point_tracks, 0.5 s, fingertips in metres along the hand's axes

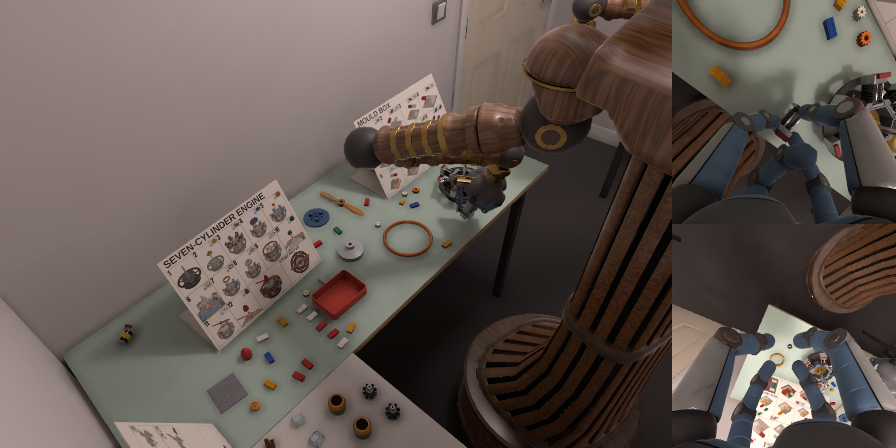R 722 -404 1547, 9 71 70, -90 36 -26, 43, tips 0 -32 179, 32 0 179, 0 31 179, -32 0 179. L 433 -44 1573, -14 53 84, -69 -66 30, 0, tips 0 42 179, 21 0 181, 0 26 113, -20 0 180. Base. Camera 1965, -9 -71 -70
0: (572.5, 59.7, 1.463)
1: (570.7, 92.6, 1.555)
2: (555.2, 98.4, 1.539)
3 thumb: (0.000, -0.032, 0.179)
4 index: (0.032, 0.000, 0.179)
5 middle: (0.000, 0.031, 0.179)
6 ring: (-0.032, 0.000, 0.179)
10: (484.2, 187.3, 1.472)
11: (467.2, 207.2, 1.576)
12: (472.0, 211.2, 1.570)
13 thumb: (0.000, 0.042, 0.179)
14 index: (0.021, 0.000, 0.181)
15 middle: (0.000, 0.026, 0.113)
16 ring: (-0.020, 0.000, 0.180)
base: (0.000, 0.000, 0.000)

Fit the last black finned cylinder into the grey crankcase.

0: (572.5, 59.7, 1.463)
1: (570.6, 92.6, 1.555)
2: (555.2, 98.4, 1.539)
5 middle: (0.000, 0.032, 0.179)
10: (488.1, 150.1, 1.451)
11: (467.7, 177.3, 1.540)
12: (473.7, 179.6, 1.539)
14 index: (0.011, 0.000, 0.176)
16 ring: (-0.011, 0.000, 0.176)
